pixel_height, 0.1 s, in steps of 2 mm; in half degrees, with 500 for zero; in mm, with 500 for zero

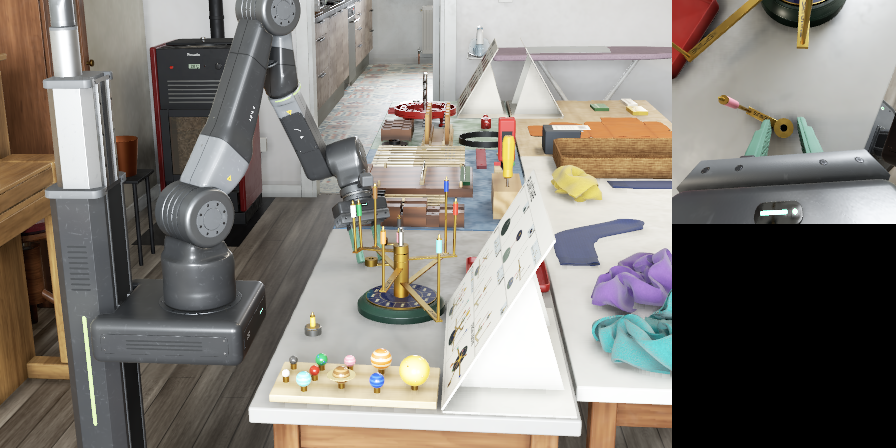R 58 634 1915, 19 86 -46, -92 0 -39, 37. Camera 1435, -1 28 96, 100 2 0

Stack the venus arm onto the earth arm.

R370255400500500500478
